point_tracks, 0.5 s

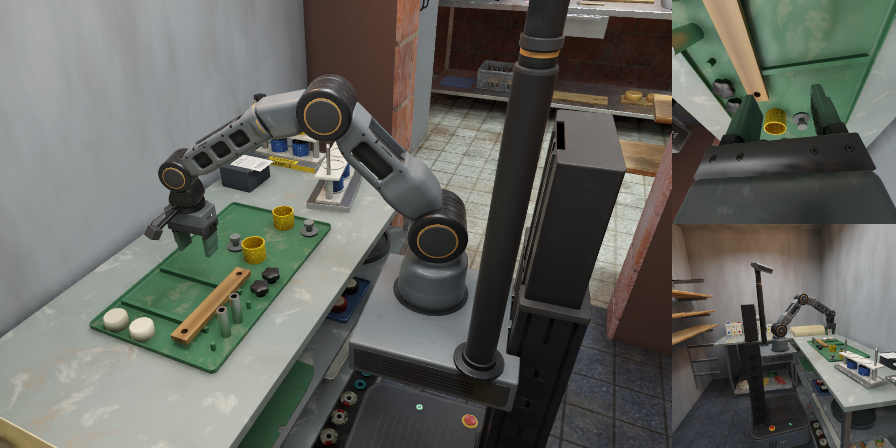R -309 47 1118, 3 83 55, -93 -18 32, 60. Base. Camera 1575, -2 -84 -55
0: (186.6, 198.0, 1.052)
1: (212.2, 247.7, 1.105)
2: (181.8, 240.7, 1.131)
base: (0.000, 0.000, 0.000)

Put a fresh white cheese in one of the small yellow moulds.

0: (143.0, 238.8, 0.987)
1: (171.8, 289.9, 1.040)
2: (141.2, 280.8, 1.067)
